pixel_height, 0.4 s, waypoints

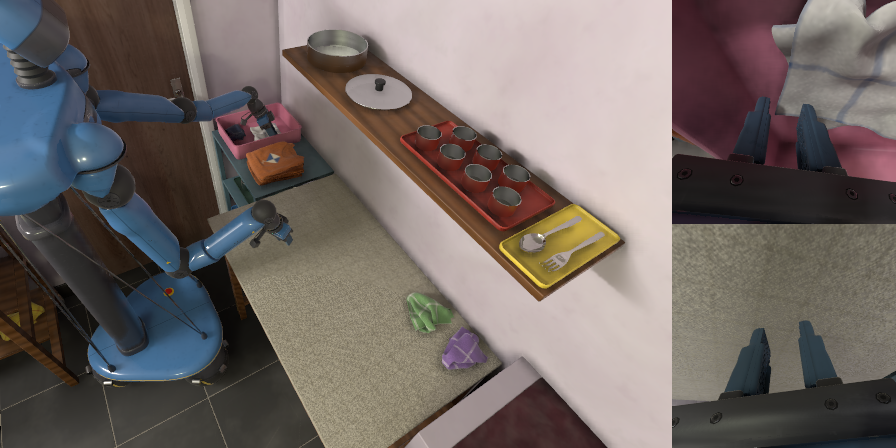R -105 1086 881, 23 93 29, -84 4 54, 30. L -210 1107 1518, 44 89 -4, -12 10 99, 28. Base. Camera 1147, 5 75 66, 100 -7 0

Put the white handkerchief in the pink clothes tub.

R284238061 L276138025512500496500 B500500500
